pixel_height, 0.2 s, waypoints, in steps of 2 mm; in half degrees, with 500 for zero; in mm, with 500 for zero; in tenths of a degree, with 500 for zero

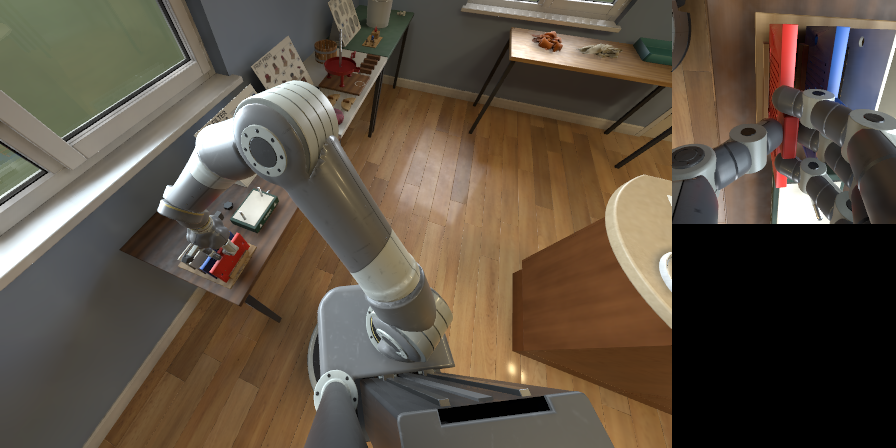R -389 706 321, -11 99 4, -92 -12 36, 6, tips 0 -12 174, 30 0 175, 0 17 179, -30 3 175. Base. Camera 1605, 0 86 51, 100 0 0

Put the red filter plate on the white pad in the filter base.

R218243467502500502494t500511495i500497498m500483493r500498499 B500500500
